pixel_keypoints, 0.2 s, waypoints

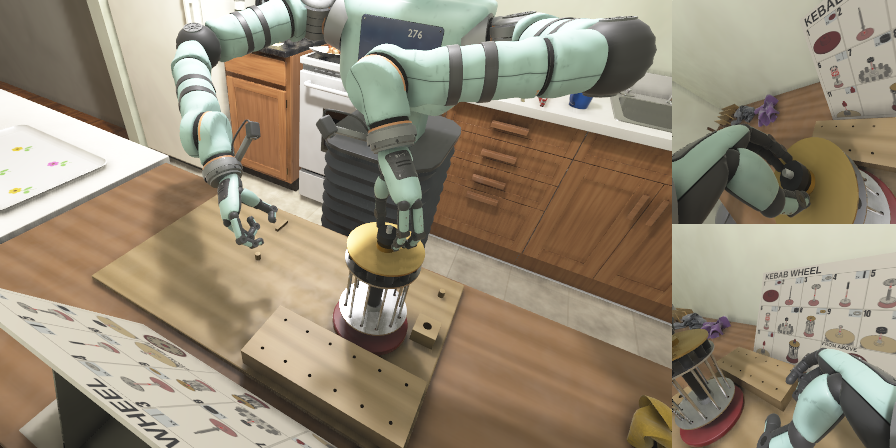R -110 15 595, 73 61 32, -26 67 -69, 26, tips 13 13 91, 14 66 92, 5 37 62. L 75 13 509, -7 78 62, -44 -58 68, 35, tips 13 -15 105, 18 -63 106, 3 -63 105. Base. Camera 541, 7 -78 -62

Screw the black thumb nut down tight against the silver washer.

R373443500437500497429525503t500499500i500500500m500500499 L568398497543497492561526508t500494500i500507500m500504501 B500500500
